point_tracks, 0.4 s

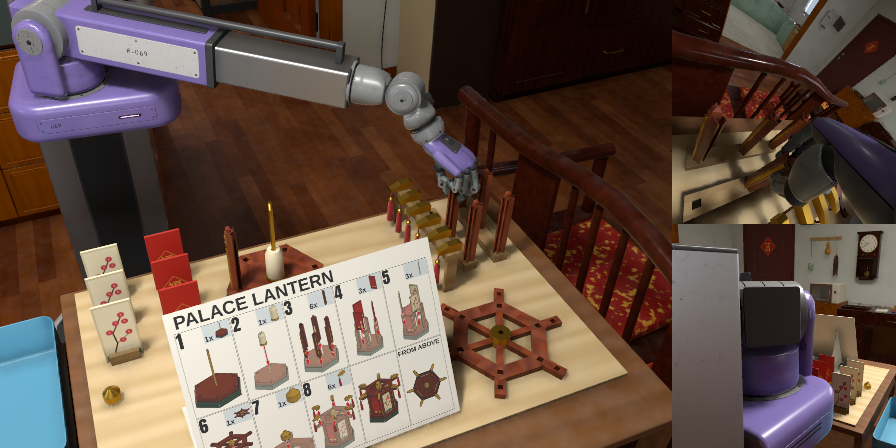R 237 -66 1425, 0 78 63, 90 27 -34, 16, tips 16 34 122, 22 65 122, 4 65 121, -8 31 78, -18 32 70. Base. Camera 1803, -1 -77 -64
0: (459.9, 139.1, 1.349)
1: (444.8, 187.8, 1.431)
2: (462.2, 192.5, 1.419)
3: (0.016, 0.034, 0.122)
4: (0.022, 0.065, 0.122)
5: (0.004, 0.065, 0.121)
6: (-0.008, 0.031, 0.078)
7: (-0.018, 0.032, 0.070)
base: (0.000, 0.000, 0.000)

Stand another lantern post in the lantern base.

0: (459.9, 139.1, 1.349)
1: (448.7, 188.9, 1.428)
2: (458.3, 191.4, 1.421)
3: (0.017, 0.050, 0.117)
4: (0.021, 0.057, 0.120)
5: (0.005, 0.054, 0.115)
6: (-0.009, 0.031, 0.077)
7: (-0.017, 0.032, 0.071)
